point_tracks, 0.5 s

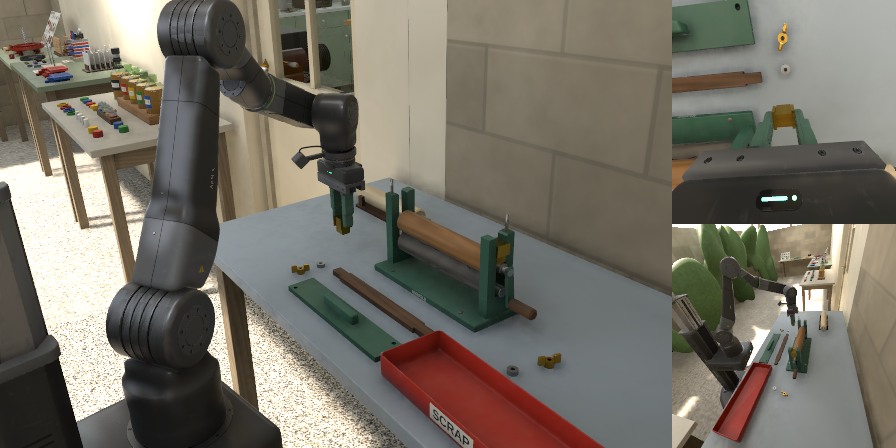R 14 -12 1341, 6 92 39, -52 -31 79, 29. Base. Camera 619, -6 -92 -40
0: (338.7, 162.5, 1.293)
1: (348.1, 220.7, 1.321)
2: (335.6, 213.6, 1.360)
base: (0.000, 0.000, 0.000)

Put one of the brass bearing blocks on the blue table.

0: (335.2, 192.5, 1.322)
1: (340.7, 246.4, 1.361)
2: (335.8, 243.3, 1.377)
